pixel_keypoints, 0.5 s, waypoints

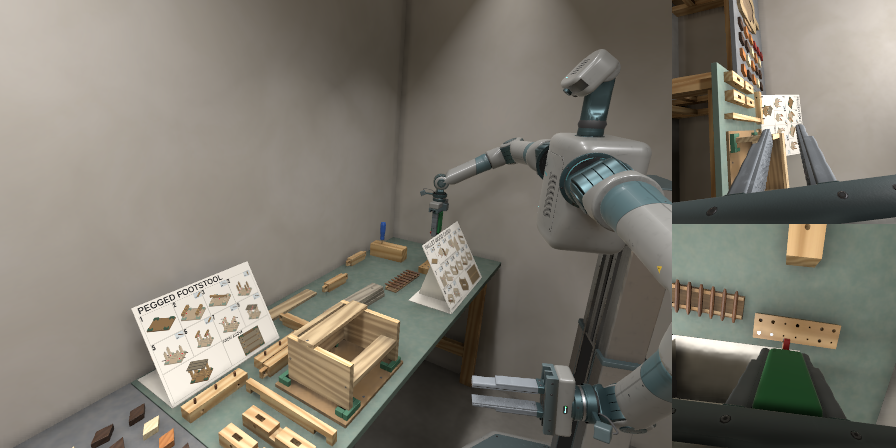R 498 44 1918, -2 95 31, 60 -24 77, 42. L 290 342 784, -96 1 30, -10 -96 -27, 34. Base. Camera 823, 1 -95 -31

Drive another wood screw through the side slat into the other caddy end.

R574473442572512442576509437 L705758500640731500640764500 B500500500
